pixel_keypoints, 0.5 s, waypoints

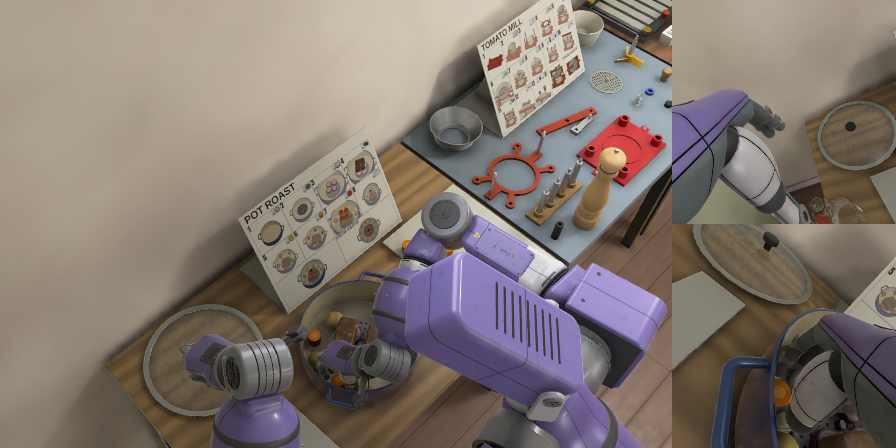R 4 327 1513, 1 59 81, -79 -49 37, 33, tips 15 23 125, 24 71 125, 6 70 125, -10 41 64. L -170 236 1101, 1 58 81, 81 47 -35, 96, tips 15 12 123, 23 -106 124, 6 -106 125, -10 -40 67. Base. Camera 2196, -1 -58 -81

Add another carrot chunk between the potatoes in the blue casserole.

R520637486531690486508666488t500500500i500500500m500500500r500500502 L377674499t500500500i499500500m500500500r500500500 B499500500
